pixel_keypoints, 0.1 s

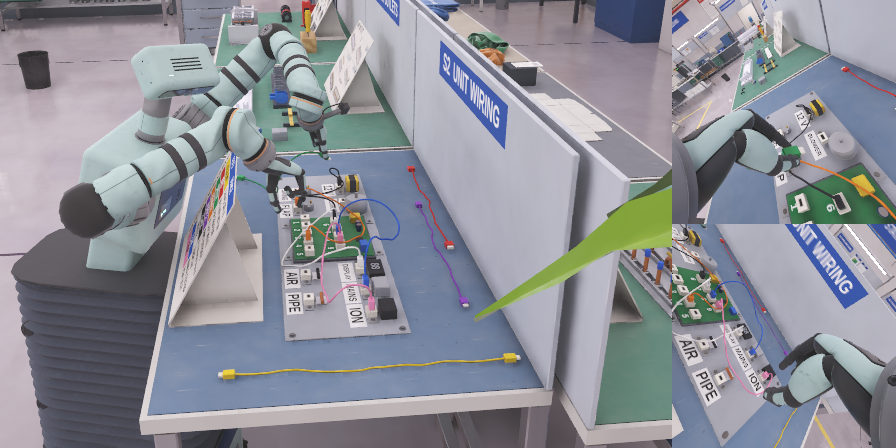R -90 -37 1535, 6 90 43, 90 -23 36, 19, tips 13 17 105, 13 61 105, 5 36 62. L -30 -176 1991, 27 86 43, 27 37 -89, 3, tips 13 -29 105, 13 -52 106, 6 -38 52. Base. Camera 1660, -2 -91 -42

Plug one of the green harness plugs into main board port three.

R447383500444474501461468499t500500500i500500500m500500499 L465343478473414481473410478t502488496i502513496m500500500 B500500500
